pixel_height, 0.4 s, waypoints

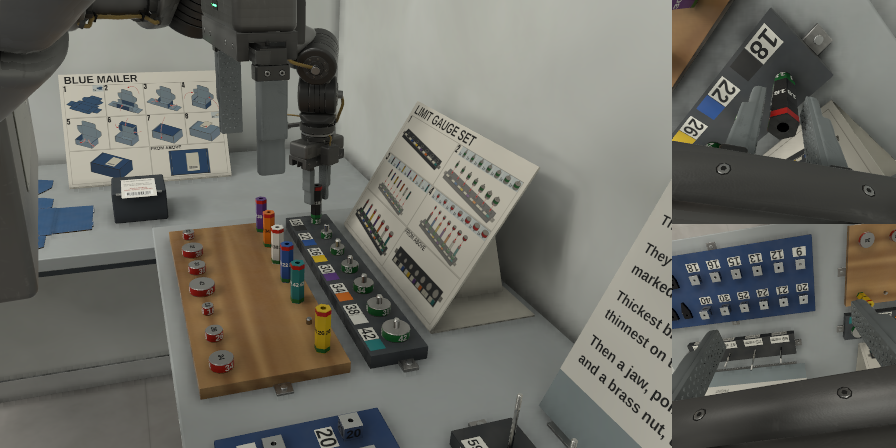R -69 154 513, 0 100 0, -40 0 92, 110. L -25 474 1186, 0 100 -1, 67 0 75, 32. Base. Camera 540, 1 41 91, 100 -3 0

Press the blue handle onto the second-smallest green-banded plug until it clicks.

R248136386 L315192072500500500500 B500500500
